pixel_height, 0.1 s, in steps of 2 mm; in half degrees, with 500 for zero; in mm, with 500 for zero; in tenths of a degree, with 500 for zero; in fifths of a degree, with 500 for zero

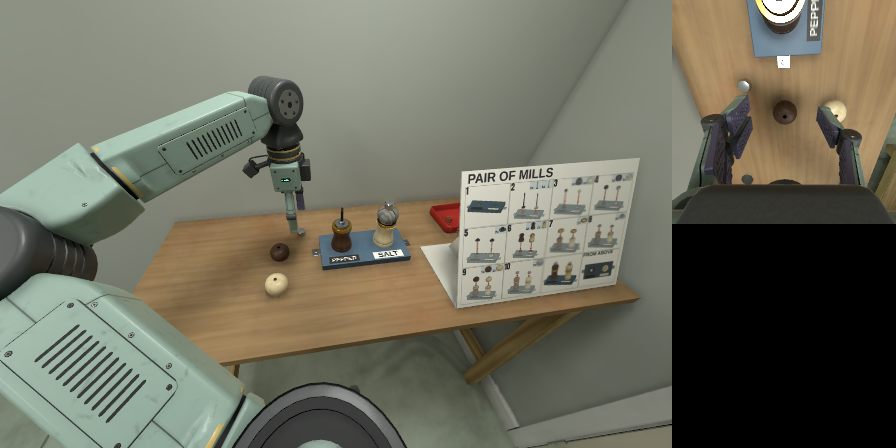R -99 339 417, 1 100 0, 9 0 -100, 75. Base. Head -9 41. Camera 1340, 0 66 75, 100 0 0

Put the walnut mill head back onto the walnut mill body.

R279225486500490501500 B500500500 E500500
